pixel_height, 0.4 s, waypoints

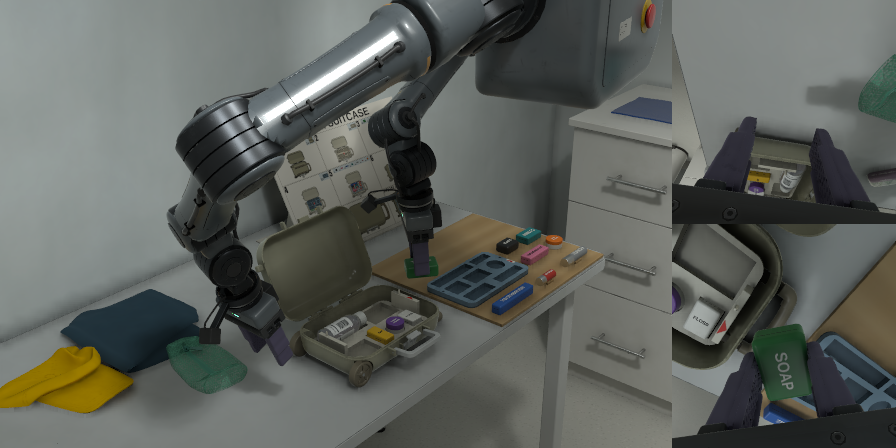R 135 771 1505, 7 100 4, -7 -4 100, 41. L -131 759 1194, 26 93 27, -72 0 69, 49. Base. Camera 877, -1 41 91, 100 4 0

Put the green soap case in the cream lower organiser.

R381293105495444504493 L270348117 B500500500
